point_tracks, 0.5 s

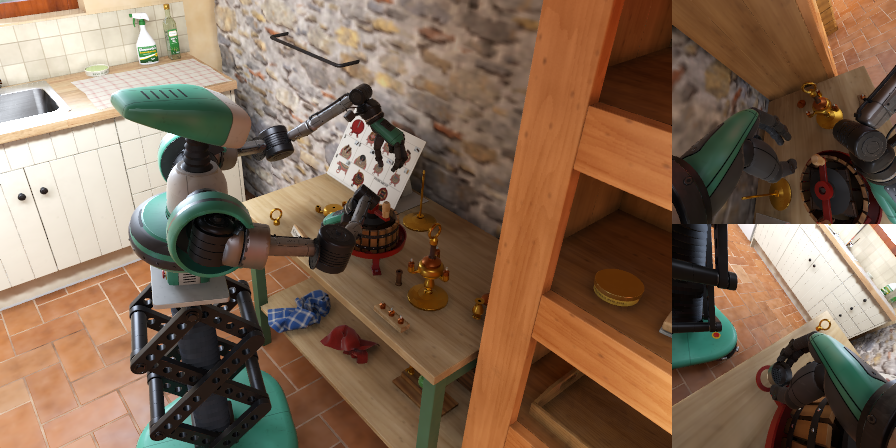R -7 66 1814, 1 84 55, -88 -25 40, 33, tips 15 22 124, 24 70 125, 6 70 125, -10 42 56, -22 41 51. L 155 -176 1707, 0 83 55, -87 -27 42, 29, tips 15 -25 125, 24 -69 125, 7 -69 125, -10 -40 66, -22 -39 60. Base. Camera 1889, -1 -84 -55
0: (332.4, 211.7, 1.749)
1: (340.4, 246.1, 1.803)
2: (325.6, 241.7, 1.825)
3: (0.015, 0.022, 0.124)
4: (0.024, 0.070, 0.125)
5: (0.006, 0.070, 0.125)
6: (-0.010, 0.042, 0.056)
7: (-0.022, 0.041, 0.051)
10: (389.1, 126.6, 1.641)
11: (379.7, 162.0, 1.718)
12: (394.6, 165.8, 1.697)
13: (0.015, -0.025, 0.125)
14: (0.024, -0.069, 0.125)
15: (0.007, -0.069, 0.125)
16: (-0.010, -0.040, 0.066)
17: (-0.022, -0.039, 0.060)
base: (0.000, 0.000, 0.000)

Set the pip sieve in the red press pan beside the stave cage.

0: (331.4, 214.6, 1.758)
1: (337.7, 248.1, 1.816)
2: (327.0, 245.0, 1.831)
3: (0.016, 0.036, 0.122)
4: (0.023, 0.062, 0.123)
5: (0.006, 0.063, 0.122)
7: (-0.021, 0.041, 0.052)
10: (389.0, 126.5, 1.641)
11: (379.6, 161.9, 1.718)
12: (394.5, 165.8, 1.697)
14: (0.024, -0.068, 0.125)
